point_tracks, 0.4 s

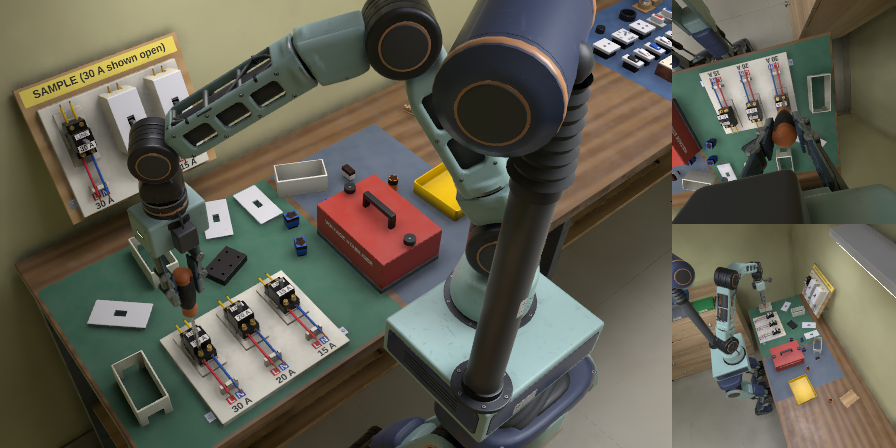R -240 99 1159, -1 70 72, -75 47 -46, 32. Base. Camera 1920, 1 -70 -71
0: (171.8, 233.2, 1.073)
1: (197.2, 277.1, 1.171)
2: (169.4, 293.6, 1.147)
base: (0.000, 0.000, 0.000)

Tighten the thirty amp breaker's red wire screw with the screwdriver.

0: (171.8, 234.0, 1.075)
1: (188.9, 282.7, 1.165)
2: (178.1, 289.1, 1.156)
